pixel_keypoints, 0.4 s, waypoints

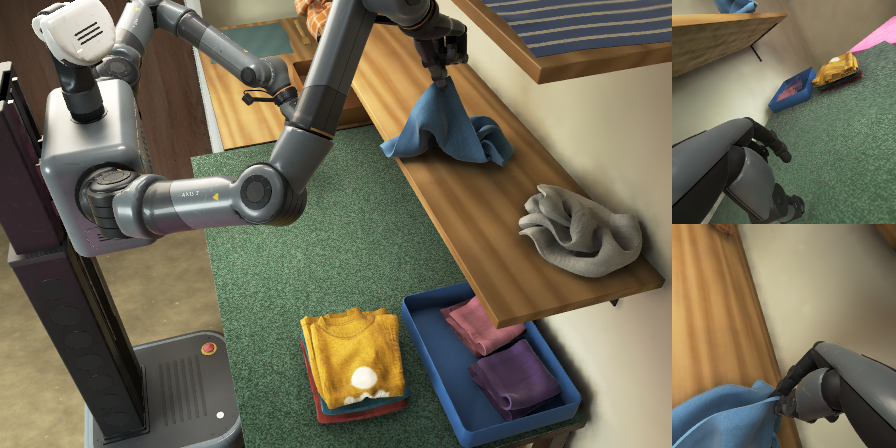R 182 -246 1052, 26 79 55, 59 -58 56, 0, tips 15 42 124, 24 54 126, 6 45 64, -14 43 57. L -78 -179 1565, 11 85 51, -72 -28 63, 27, tips 17 -17 124, 26 -76 125, 6 -44 75, -13 -40 66. Base. Camera 1070, -2 -73 -68

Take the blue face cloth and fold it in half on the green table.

R593189503602295503608287503t504519493i498480492m500500500r500500500 L463328499461391500477398497t500500500i500500500m500500499r500501500 B500500500
